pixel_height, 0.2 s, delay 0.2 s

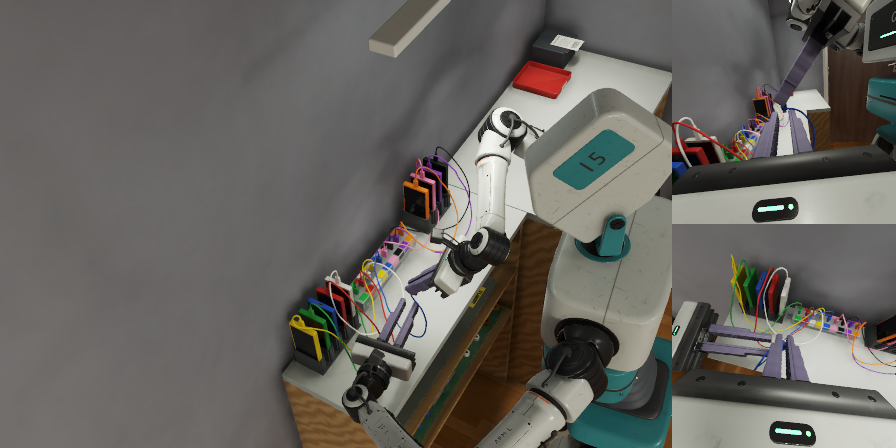R 31 1328 1052, -58 77 28, 44 0 90, 7. L 16 1359 1019, 43 0 90, 90 0 -43, 19. Base. Camera 1544, -8 72 69, 99 11 0

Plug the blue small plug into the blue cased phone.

R413286216500500500493 L407306186 B500500608
